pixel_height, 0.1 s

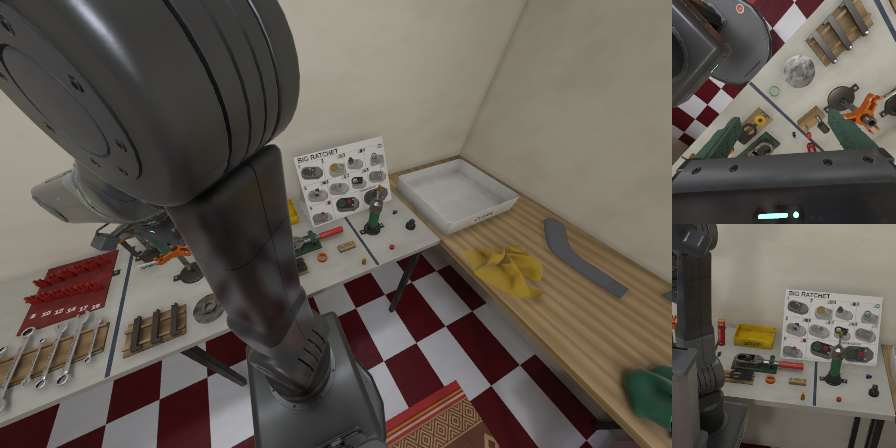R -352 433 314, -1 100 0, -97 -1 24, 110. Camera 719, 0 72 69, 100 0 0

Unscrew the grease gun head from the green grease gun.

R210242287500517499500
